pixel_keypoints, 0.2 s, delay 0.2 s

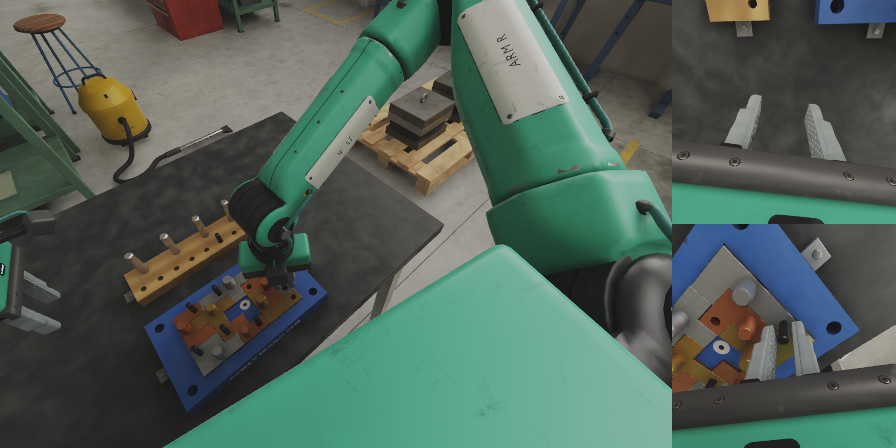R -101 112 550, -2 61 79, 98 -13 12, 17. L -437 131 431, -1 61 79, 51 68 -52, 45. Base. Camera 571, 0 -61 -79

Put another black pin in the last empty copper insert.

R433521466 L138572499 B500500500
